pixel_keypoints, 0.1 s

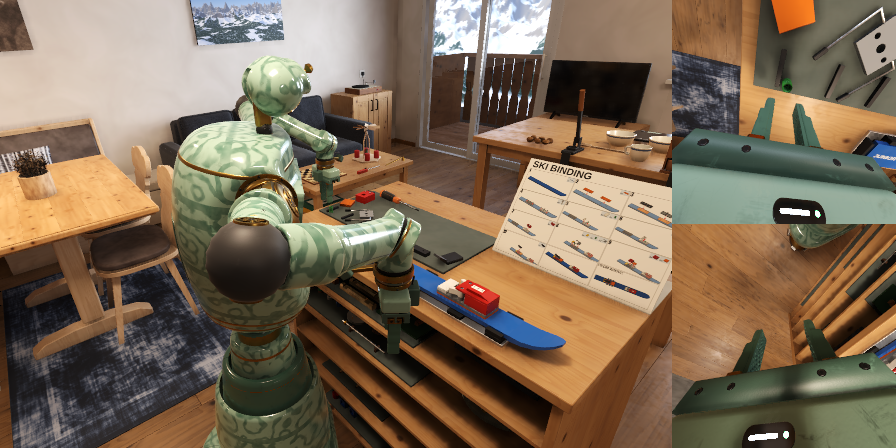R 104 207 760, 4 90 44, 3 -44 90, 54. L -35 -97 1519, 3 90 43, 62 32 -71, 27. Base. Camera 653, -4 -90 -44

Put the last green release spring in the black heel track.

R556584500 L488420505494467505486462505 B500500500
